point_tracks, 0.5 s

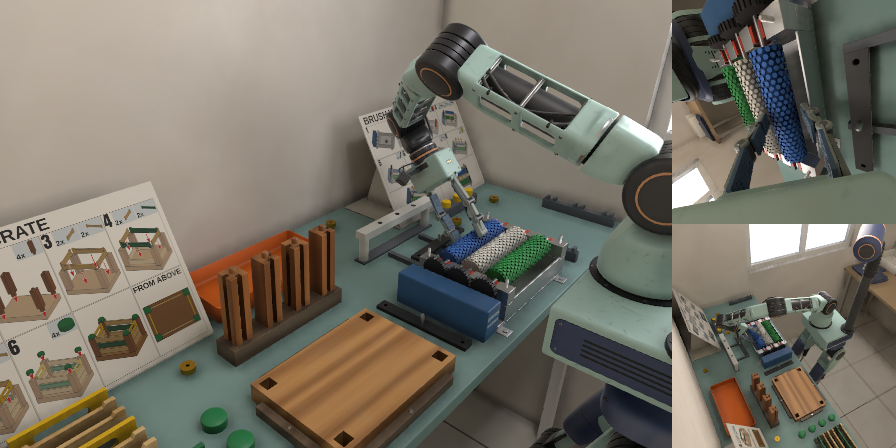R 286 17 1221, 47 88 -5, -57 34 75, 56. Base. Camera 654, 0 -89 -45
0: (439.4, 182.6, 1.227)
1: (479.1, 224.8, 1.193)
2: (453.2, 236.5, 1.250)
base: (0.000, 0.000, 0.000)

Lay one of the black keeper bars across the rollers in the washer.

0: (435.9, 157.6, 1.153)
1: (467.4, 208.5, 1.141)
2: (448.1, 214.0, 1.179)
